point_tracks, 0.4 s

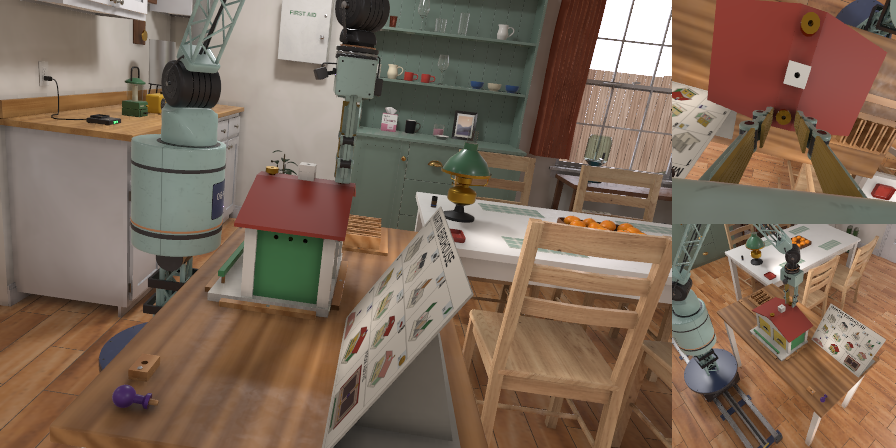R 16 -122 1196, -11 95 28, -4 -29 96, 44. Base. Camera 496, 11 -95 -28
0: (348.7, 114.7, 1.162)
1: (343.0, 171.5, 1.165)
2: (341.5, 166.0, 1.226)
base: (0.000, 0.000, 0.000)

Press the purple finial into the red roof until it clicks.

0: (348.8, 113.3, 1.161)
1: (343.1, 170.1, 1.164)
2: (341.7, 164.8, 1.226)
